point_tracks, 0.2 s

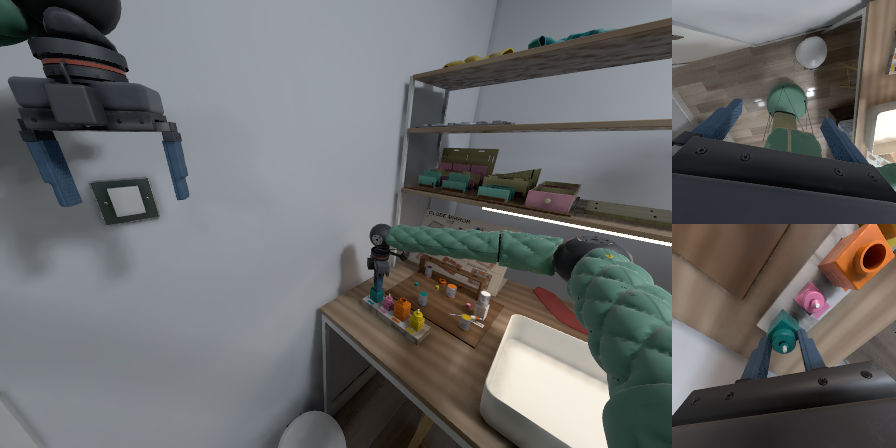R 163 237 875, -1 93 36, 4 36 -93, 37. L -268 -40 288, 0 94 35, 96 -9 26, 110. Base. Camera 628, 0 -94 -35
0: (379.1, 256.6, 0.832)
1: (375.2, 279.3, 0.901)
2: (378.4, 288.3, 0.848)
10: (91.4, 83.8, 0.246)
11: (184.3, 188.8, 0.305)
12: (62.5, 194.7, 0.271)
base: (0.000, 0.000, 0.000)

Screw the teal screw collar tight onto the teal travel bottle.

0: (379.2, 256.5, 0.833)
1: (372.2, 279.8, 0.898)
2: (381.7, 287.6, 0.852)
10: (91.9, 84.1, 0.246)
11: (184.6, 188.8, 0.305)
12: (63.2, 194.8, 0.272)
